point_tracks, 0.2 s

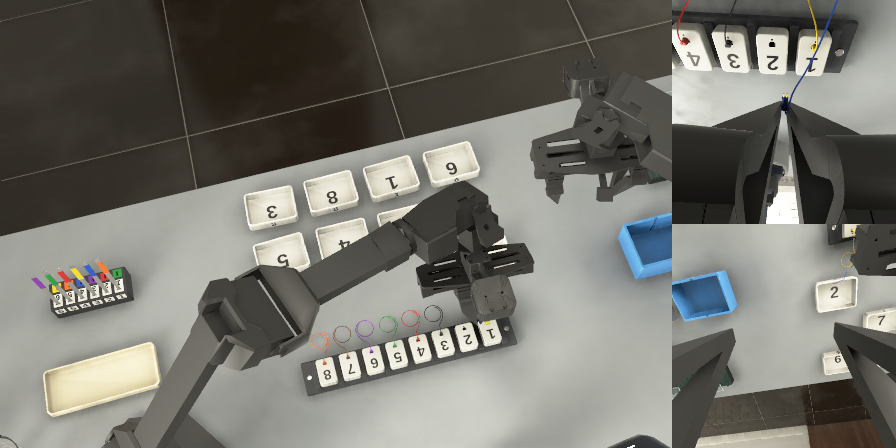R 314 -42 1091, 8 43 90, -99 12 3, 66. L 197 130 1196, 16 77 62, 98 -22 3, 4. Camera 1228, -8 -45 -89
0: (601.9, 140.1, 0.983)
1: (617.4, 185.4, 1.090)
2: (549.3, 193.6, 1.092)
10: (471.8, 252.0, 1.122)
11: (485.3, 315.0, 1.196)
12: (468.7, 318.9, 1.196)

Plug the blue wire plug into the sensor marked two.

0: (601.9, 140.2, 0.984)
1: (617.3, 185.5, 1.090)
2: (549.2, 193.7, 1.093)
10: (464.1, 263.4, 1.142)
11: (481.2, 333.9, 1.200)
12: (465.9, 337.3, 1.200)
